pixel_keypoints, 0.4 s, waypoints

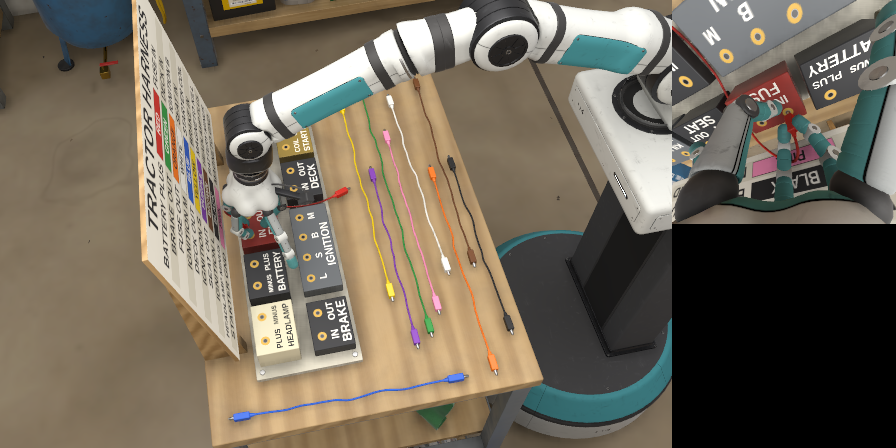R -151 0 1295, -5 57 82, -93 26 -24, 21, tips 0 -18 147, 112 -36 129, 11 15 147, -11 16 147, -112 -37 130. Base. Camera 1171, -5 -55 -84

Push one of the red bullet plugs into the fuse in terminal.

R416440501426496500413502503i500500500m482495491r518494492l499500499 B500499500
